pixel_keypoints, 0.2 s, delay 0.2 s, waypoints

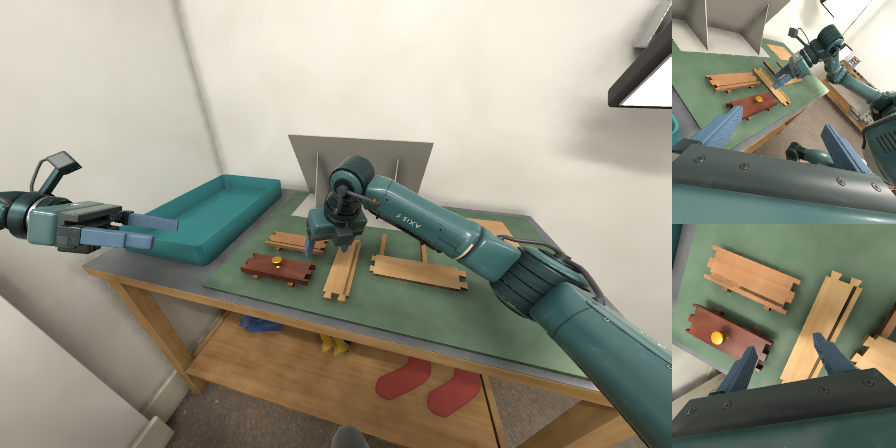R -21 59 522, -23 64 73, 92 -10 38, 78. L -298 14 377, 91 17 38, 35 19 -92, 110. Base. Camera 408, 0 -85 -53

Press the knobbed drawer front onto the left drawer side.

R497489496460549464495531507 L226491500 B500500500
